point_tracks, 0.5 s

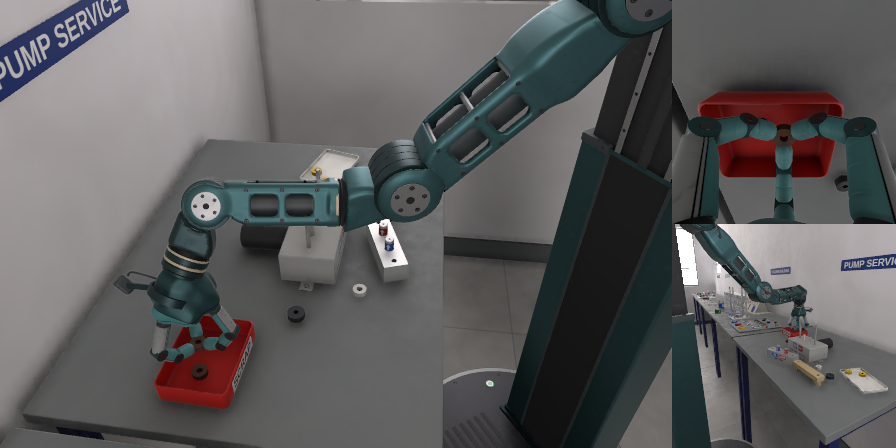R -209 187 832, 3 78 62, 65 -49 58, 18, tips 0 -18 135, 15 9 136, -15 9 136. Base. Camera 687, -3 -78 -62
0: (182.4, 290.1, 0.757)
1: (188.5, 353.3, 0.820)
2: (208.3, 337.8, 0.843)
3: (0.000, -0.018, 0.135)
4: (0.015, 0.009, 0.136)
5: (-0.015, 0.009, 0.136)
base: (0.000, 0.000, 0.000)

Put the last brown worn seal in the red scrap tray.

0: (186.2, 301.0, 0.771)
1: (195.7, 359.2, 0.839)
2: (207.5, 349.8, 0.852)
3: (0.000, -0.011, 0.132)
4: (0.003, 0.005, 0.128)
5: (-0.003, 0.005, 0.128)
